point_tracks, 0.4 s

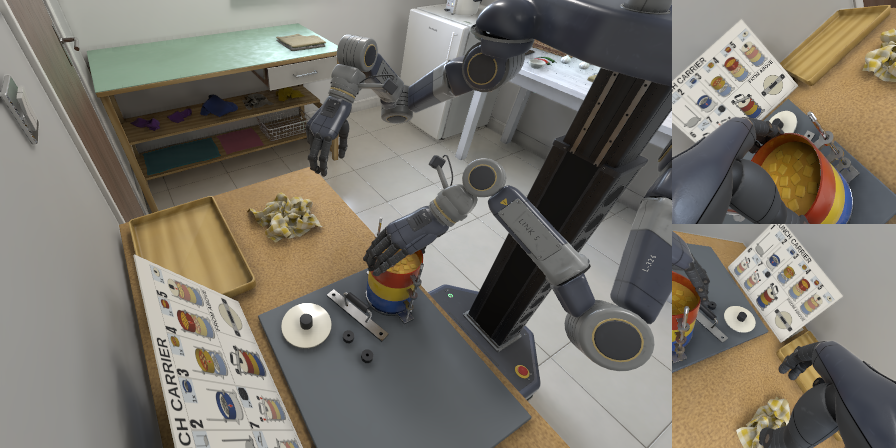R -10 -147 821, -2 73 69, -57 56 -60, 68, tips 15 6 124, 24 88 126, 6 89 125, -10 40 66, -22 39 60. L 126 67 741, -9 68 73, 95 -15 26, 96, tips 17 14 122, 24 -109 123, 2 -105 128, -15 -100 123, -33 -115 95. Base. Camera 707, 2 -72 -69
0: (331.0, 111.7, 0.738)
1: (341.1, 152.0, 0.847)
2: (319.3, 168.9, 0.794)
3: (0.015, 0.006, 0.124)
4: (0.024, 0.088, 0.126)
5: (0.006, 0.089, 0.125)
6: (-0.010, 0.040, 0.066)
7: (-0.022, 0.039, 0.060)
10: (408.9, 215.1, 0.654)
11: (419.4, 250.0, 0.756)
12: (369.3, 259.4, 0.726)
13: (0.017, 0.014, 0.122)
14: (0.024, -0.109, 0.123)
15: (0.002, -0.105, 0.128)
16: (-0.015, -0.100, 0.123)
17: (-0.033, -0.115, 0.095)
base: (0.000, 0.000, 0.000)

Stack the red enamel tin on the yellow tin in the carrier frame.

0: (331.1, 111.7, 0.738)
1: (341.1, 152.0, 0.847)
2: (319.4, 168.9, 0.795)
6: (-0.010, 0.039, 0.066)
7: (-0.021, 0.039, 0.060)
10: (409.3, 215.0, 0.653)
11: (419.8, 249.9, 0.756)
12: (369.7, 259.3, 0.726)
13: (0.017, 0.031, 0.114)
14: (0.024, -0.119, 0.118)
15: (0.003, -0.122, 0.123)
16: (-0.015, -0.120, 0.117)
17: (-0.033, -0.114, 0.095)
